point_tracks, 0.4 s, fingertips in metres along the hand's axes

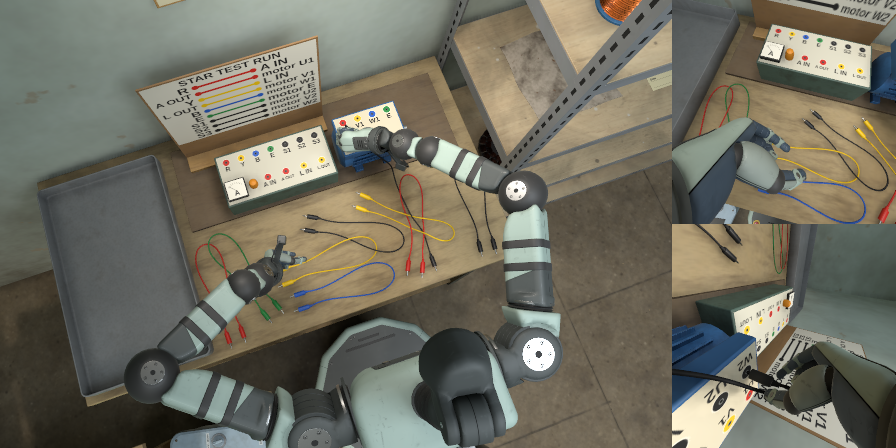R 27 -232 1347, -23 -52 82, -95 31 -7, 9, tips 13 24 105, 13 55 105, 6 36 59, -8 34 54. L -95 79 1274, 74 -2 67, 66 22 -72, 17, tips 12 -19 105, 13 -60 105, 6 -37 63, -9 -34 56. Base. Camera 2268, 0 -24 -97
0: (358.3, 151.2, 1.248)
1: (351.2, 130.3, 1.348)
2: (340.3, 133.8, 1.346)
3 thumb: (0.013, 0.024, 0.105)
4 index: (0.013, 0.055, 0.105)
5 middle: (0.006, 0.036, 0.059)
6 ring: (-0.008, 0.034, 0.054)
10: (253.9, 258.9, 1.194)
11: (300.5, 257.9, 1.261)
12: (291.2, 253.9, 1.288)
13 thumb: (0.012, -0.019, 0.105)
14 index: (0.013, -0.060, 0.105)
15 middle: (0.006, -0.037, 0.063)
16 ring: (-0.009, -0.034, 0.056)
base: (0.000, 0.000, 0.000)

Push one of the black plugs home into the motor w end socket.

0: (358.4, 150.3, 1.246)
1: (350.7, 129.8, 1.346)
2: (341.0, 132.8, 1.344)
3 thumb: (0.013, 0.028, 0.104)
4 index: (0.012, 0.054, 0.105)
5 middle: (0.005, 0.036, 0.063)
6 ring: (-0.008, 0.034, 0.055)
10: (254.0, 258.9, 1.193)
11: (300.7, 257.9, 1.261)
12: (291.3, 253.9, 1.288)
14 index: (0.013, -0.061, 0.105)
15 middle: (0.005, -0.037, 0.063)
16 ring: (-0.009, -0.034, 0.055)
